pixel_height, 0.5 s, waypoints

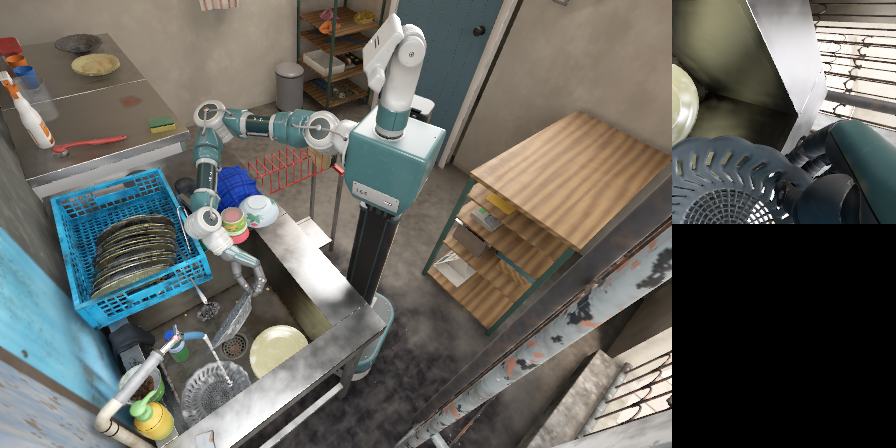R -168 868 492, 9 67 -73, 92 23 32, 0, tips 17 59 119, 21 70 125, 4 68 125, -13 65 121, -28 68 109. Base. Camera 1251, 7 75 66, 100 -9 0

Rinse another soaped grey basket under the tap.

R247275434488526455500t500513493i500486496m500493497r500499500l500501500 B500500500
